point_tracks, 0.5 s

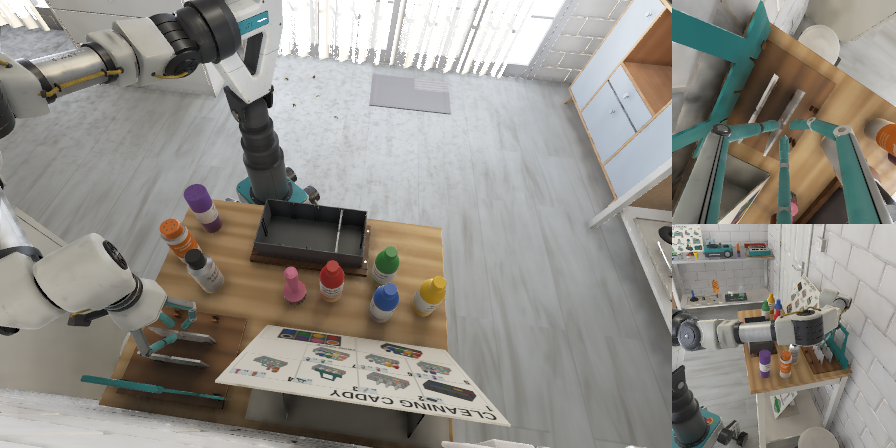R -331 216 663, -3 54 84, 12 -84 54, 20, tips 0 -16 199, 14 8 199, -14 8 199. Base. Camera 782, 3 -54 -84
0: (147.8, 309.6, 0.562)
1: (171.0, 337.5, 0.653)
2: (178.5, 318.1, 0.674)
3: (0.000, -0.016, 0.199)
4: (0.014, 0.008, 0.199)
5: (-0.014, 0.008, 0.199)
base: (0.000, 0.000, 0.000)

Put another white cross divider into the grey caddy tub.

0: (154.1, 313.7, 0.582)
1: (177.1, 336.4, 0.676)
2: (181.5, 324.6, 0.690)
3: (0.000, -0.007, 0.199)
4: (0.007, 0.005, 0.199)
5: (-0.007, 0.004, 0.199)
